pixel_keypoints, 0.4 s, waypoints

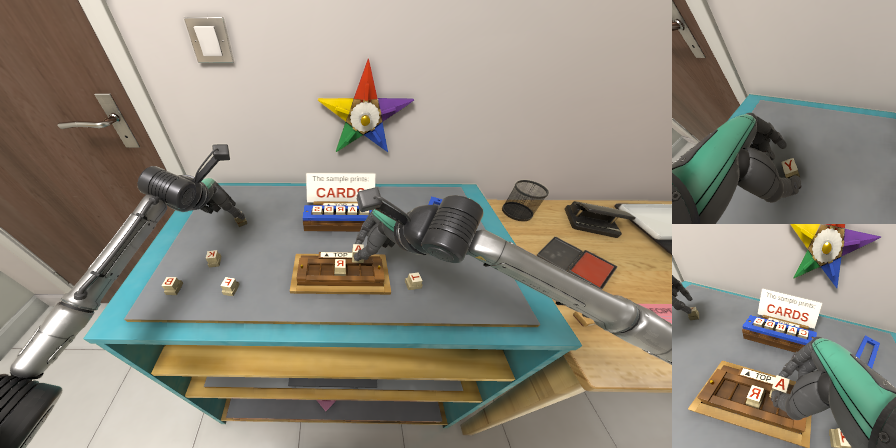R 46 48 507, -46 62 64, 9 -69 72, 7, tips 15 31 124, 15 61 126, 7 45 62, -10 42 56, -22 42 51. L -251 -39 643, 38 45 80, 59 55 -59, 28, tips 15 -17 125, 15 -77 126, 7 -44 74, -10 -40 66, -21 -39 60. Base. Head 1 36. Camera 473, 0 -73 -69

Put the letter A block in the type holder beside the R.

R556480489519547489518536479t501515495i502486495m500500500r499500500l500500500 L360433500402482504397469497t500500500i500500500m500500500r500499499l500500500 E500499
